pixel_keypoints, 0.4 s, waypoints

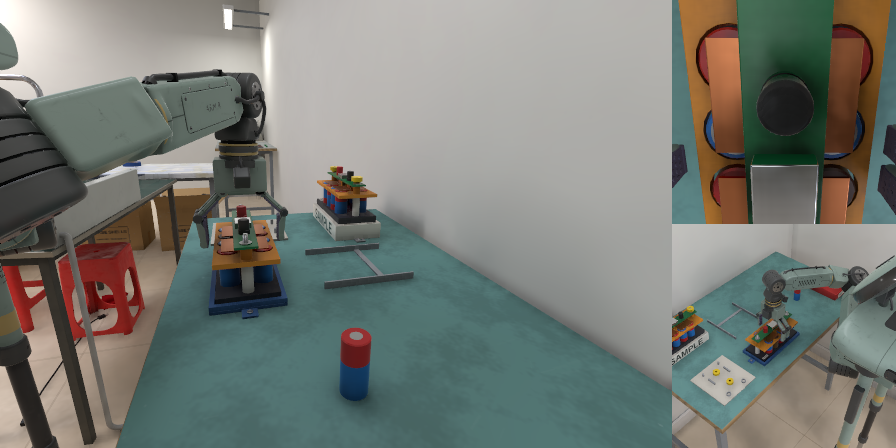R -166 30 610, -3 96 29, -96 6 -29, 118. Camera 284, 2 -96 -29

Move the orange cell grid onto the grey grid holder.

R404425500439520494375527506
